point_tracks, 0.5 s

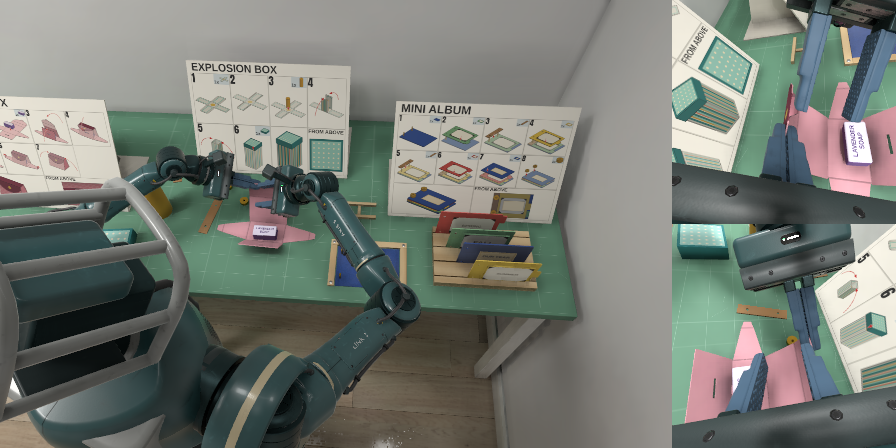R -178 -70 1143, -70 5 71, 10 -98 17, 38. L -204 -99 1181, 79 18 59, -11 98 -15, 0. Base. Camera 1056, -3 -52 -85
0: (293.0, 189.4, 1.057)
1: (260.0, 205.8, 1.138)
2: (263.0, 182.8, 1.148)
10: (208.1, 172.0, 1.110)
11: (252.8, 187.5, 1.180)
12: (253.9, 179.6, 1.183)
base: (0.000, 0.000, 0.000)

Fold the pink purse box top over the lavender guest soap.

0: (294.0, 189.9, 1.069)
1: (261.3, 206.2, 1.150)
2: (264.3, 183.4, 1.159)
10: (208.1, 171.9, 1.110)
11: (252.8, 187.4, 1.179)
12: (253.9, 179.6, 1.182)
